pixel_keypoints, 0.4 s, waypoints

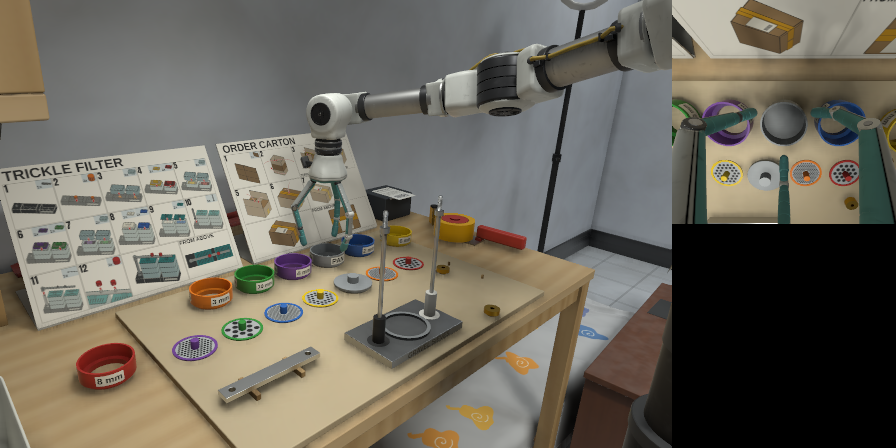R -21 37 1134, -2 94 33, 98 -5 20, 93, tips 0 -53 200, 46 26 199, -46 27 200. Base. Camera 1301, 2 -94 -33

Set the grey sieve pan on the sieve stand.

R491468509469543511511539508t500508500i494496500m506496500 B500500500
